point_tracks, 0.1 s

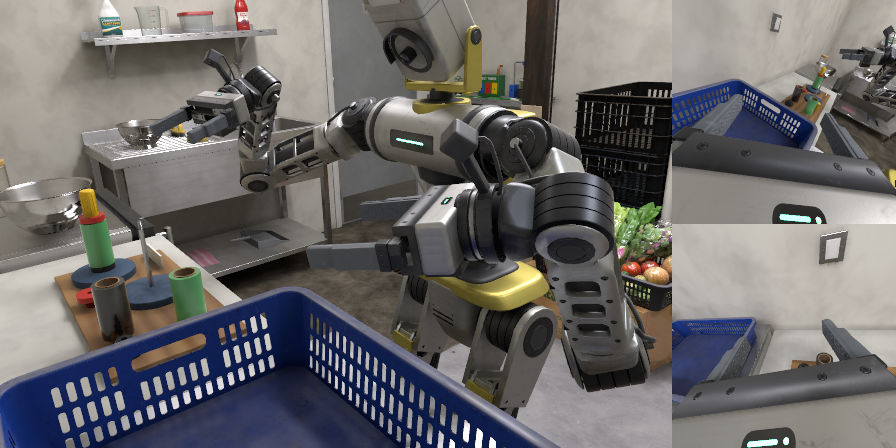R -273 -157 922, -62 52 -59, -76 -21 62, 101. L 13 8 547, -87 6 50, 44 -37 82, 110. Base. Camera 522, -6 -94 -33
0: (226.9, 103.5, 0.992)
1: (196.2, 134.9, 0.885)
2: (155.3, 127.3, 0.959)
10: (464.9, 224.0, 0.487)
11: (372.7, 208.6, 0.600)
12: (317.7, 257.8, 0.493)
base: (0.000, 0.000, 0.000)

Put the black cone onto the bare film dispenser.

0: (220.8, 120.8, 0.973)
1: (179.8, 157.0, 0.874)
2: (150.0, 148.3, 0.960)
10: (465.0, 224.0, 0.487)
11: (372.9, 208.6, 0.600)
12: (317.8, 257.7, 0.493)
